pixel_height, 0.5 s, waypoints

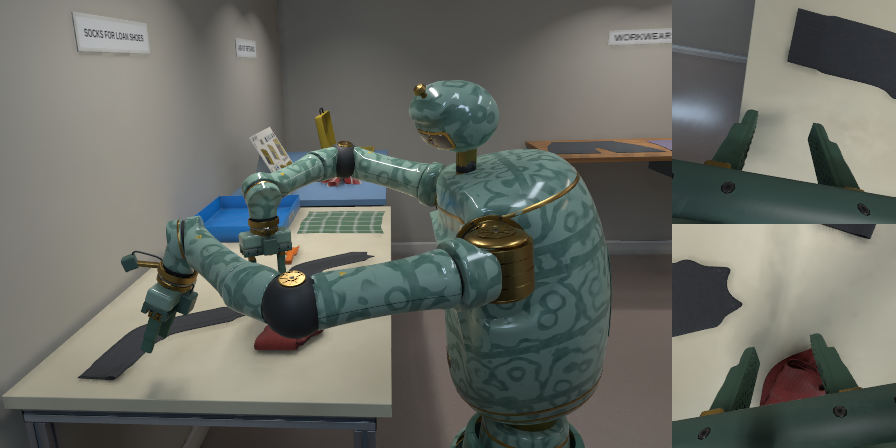R -174 475 1217, 1 100 -1, 92 -1 38, 52. L -352 474 948, -40 91 5, 17 1 99, 51. Base. Camera 566, -1 27 96, 100 4 0

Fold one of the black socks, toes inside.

R268280091 L155337092 B534499500
